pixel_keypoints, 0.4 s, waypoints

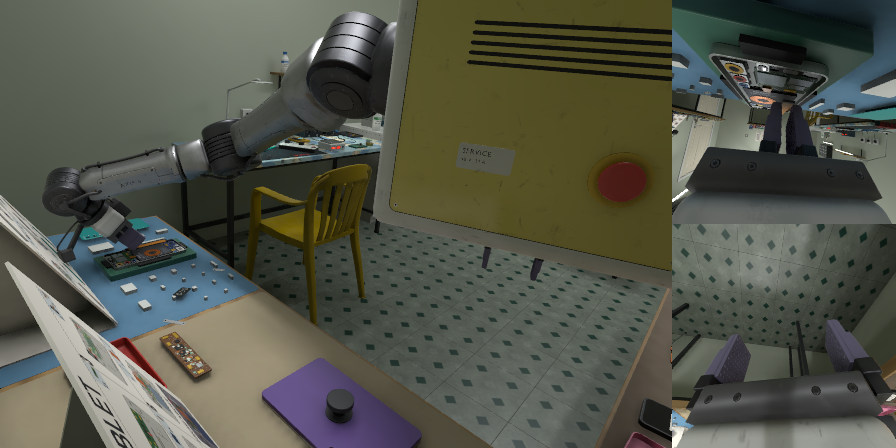R 397 98 945, -9 93 37, 91 22 -34, 94. L -454 35 924, 39 56 73, -71 -31 63, 10. Base. Camera 1310, 9 -93 -37

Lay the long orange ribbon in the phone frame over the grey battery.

R684489500 L255480502296524500301529505 B500500500
